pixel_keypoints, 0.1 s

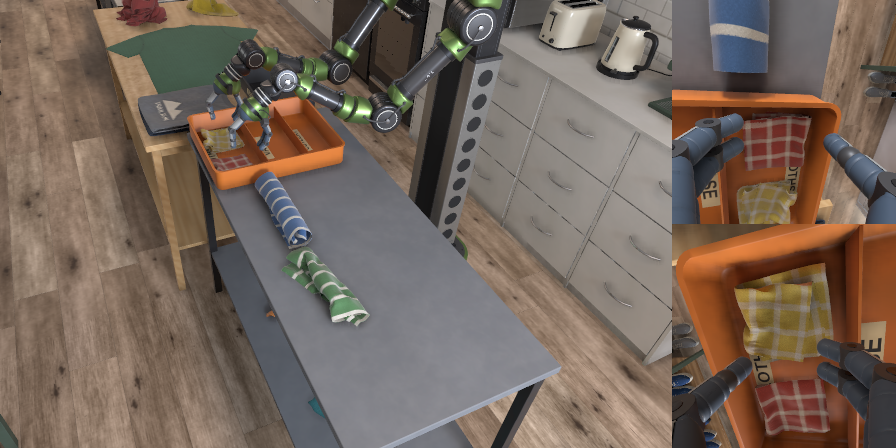R -386 -374 1879, -21 78 59, 90 -8 42, 57, tips 0 -37 146, 12 37 147, -12 37 147. L -274 -249 1688, -27 79 55, -86 6 -50, 71, tips 0 45 146, 12 -44 147, -12 -44 147. Base. Camera 1083, 5 -75 -65

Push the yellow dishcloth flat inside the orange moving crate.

R388301498378350501397348497t500506500i500494500m500494499 L419327500396379499426379501t500500500i500500500m500500500 B500500500
